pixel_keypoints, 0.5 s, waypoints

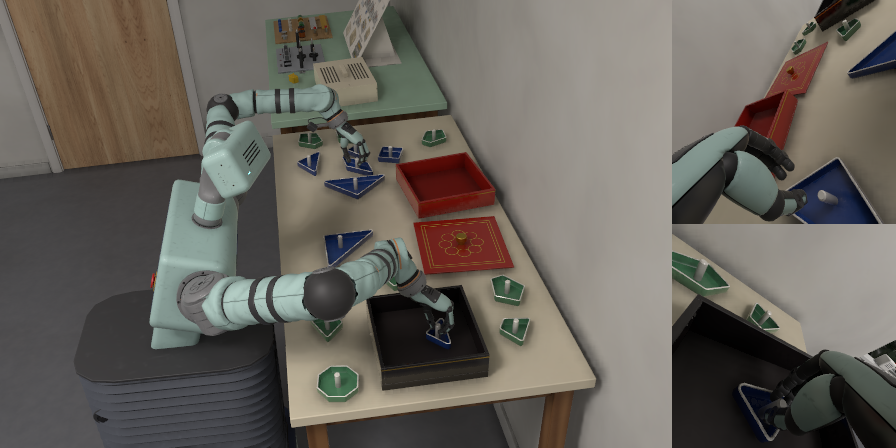R 225 224 1520, 9 82 57, 90 18 -40, 6, tips 13 28 105, 18 47 106, 3 47 106. L 54 -188 2045, 7 82 57, -88 -22 41, 22, tips 13 -22 104, 18 -57 105, 4 -56 105. Base. Camera 1924, -7 -82 -57

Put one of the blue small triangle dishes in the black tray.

R600586499592646501609652498t500494500i500507500m500509500 L516367511t500500500i500500500m500500500
